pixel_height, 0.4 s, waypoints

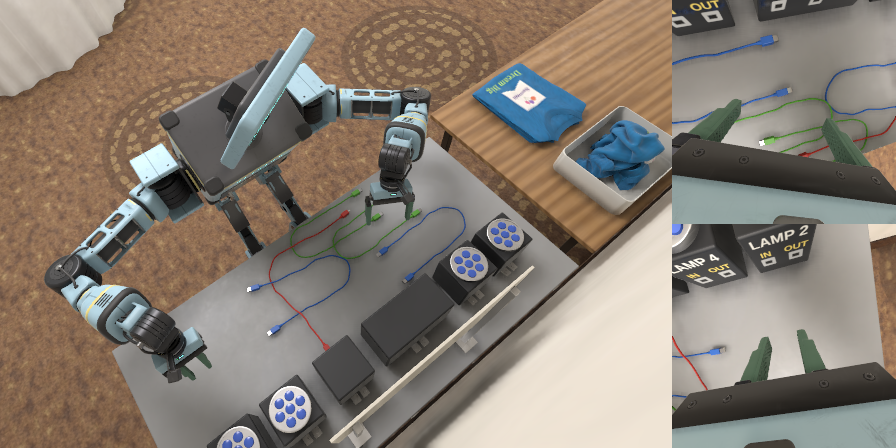R -395 1072 166, 21 94 -26, -79 1 -61, 36. L 107 1075 594, -4 94 -35, -98 -11 -18, 110. Base. Camera 1233, -4 88 47, 100 4 0

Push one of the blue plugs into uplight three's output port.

R198368160 L380223163501508488500 B500500500
